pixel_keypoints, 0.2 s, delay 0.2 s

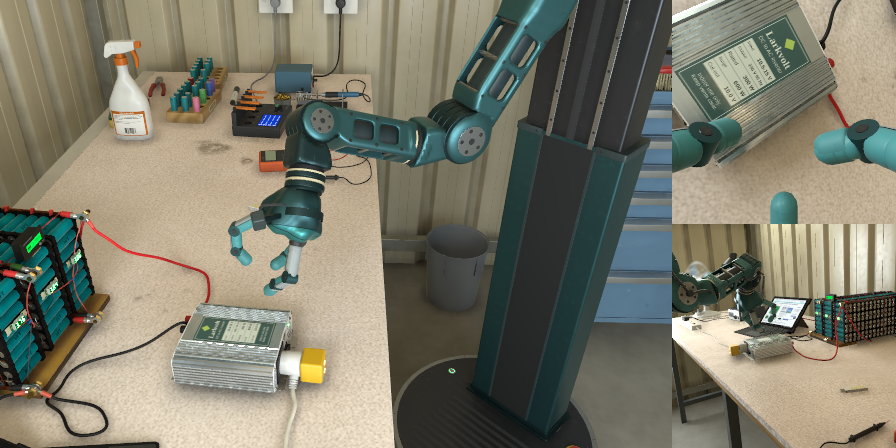R -117 76 939, -47 78 41, -38 -59 71, 51, tips 0 -40 147, 26 15 137, -27 16 138. Camera 687, 0 -85 -53

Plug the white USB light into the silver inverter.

R451455537434561553413530524t500514490i496498499m505497498
